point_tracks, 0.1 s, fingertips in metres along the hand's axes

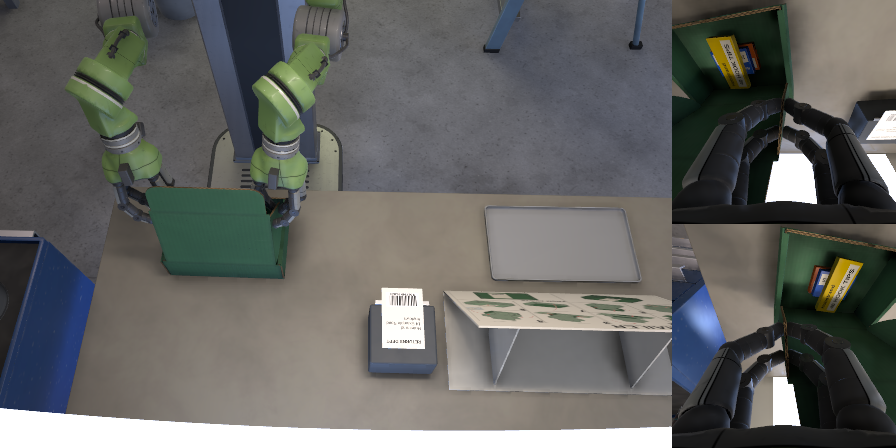R -329 -25 1026, 10 71 70, 99 -14 0, 0, tips 18 -5 145, 18 7 146, -18 8 145, -18 -5 145. L -107 -18 1023, -12 70 71, 98 21 -4, 0, tips 18 5 146, 18 -7 146, -18 -9 145, -18 4 145. Base. Camera 1898, 0 -45 -89
0: (129.5, 156.8, 0.942)
1: (147.3, 209.9, 1.026)
2: (158.2, 208.4, 1.026)
3 thumb: (0.018, -0.005, 0.145)
4 index: (0.018, 0.007, 0.146)
5 middle: (-0.018, 0.008, 0.145)
6 ring: (-0.018, -0.005, 0.145)
10: (278.6, 161.7, 0.938)
11: (280.8, 214.3, 1.022)
12: (270.0, 212.1, 1.023)
13 thumb: (0.018, 0.005, 0.146)
14 index: (0.018, -0.007, 0.146)
15 middle: (-0.018, -0.009, 0.145)
16 ring: (-0.018, 0.004, 0.145)
base: (0.000, 0.000, 0.000)

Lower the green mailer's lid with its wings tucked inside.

0: (133.7, 156.3, 0.941)
1: (151.3, 208.8, 1.027)
2: (161.9, 208.4, 1.025)
3 thumb: (0.018, 0.020, 0.129)
4 index: (0.018, -0.029, 0.120)
5 middle: (-0.018, -0.028, 0.121)
6 ring: (-0.018, 0.028, 0.121)
10: (274.9, 160.9, 0.938)
11: (277.6, 213.0, 1.024)
12: (266.5, 211.9, 1.022)
13 thumb: (0.018, -0.022, 0.129)
14 index: (0.018, 0.030, 0.120)
15 middle: (-0.018, 0.026, 0.122)
16 ring: (-0.018, -0.030, 0.121)
